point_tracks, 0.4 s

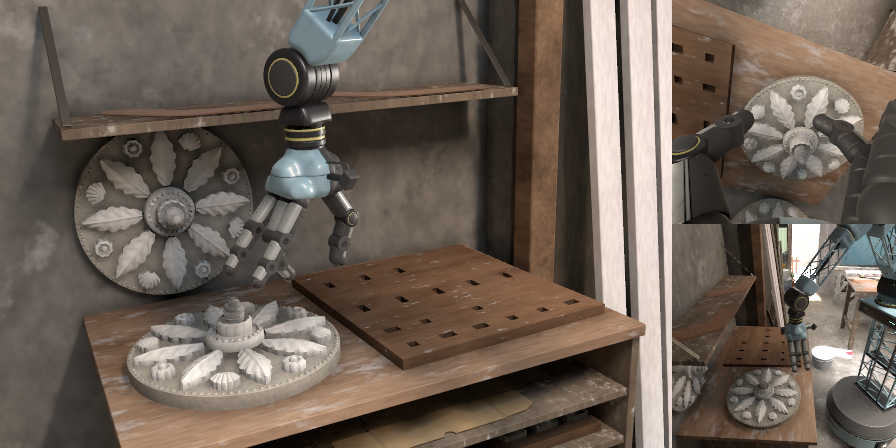R -36 55 1097, 5 96 27, -77 21 -60, 70, tips 0 -48 174, 30 119 162, 0 45 177, -30 125 157. Base. Camera 541, -5 -96 -27
0: (306.8, 182.2, 1.065)
1: (334.0, 252.0, 1.124)
2: (287.3, 265.9, 1.070)
3: (0.000, -0.048, 0.174)
4: (0.030, 0.119, 0.162)
5: (0.000, 0.045, 0.177)
6: (-0.030, 0.125, 0.157)
base: (0.000, 0.000, 0.000)

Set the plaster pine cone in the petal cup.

done
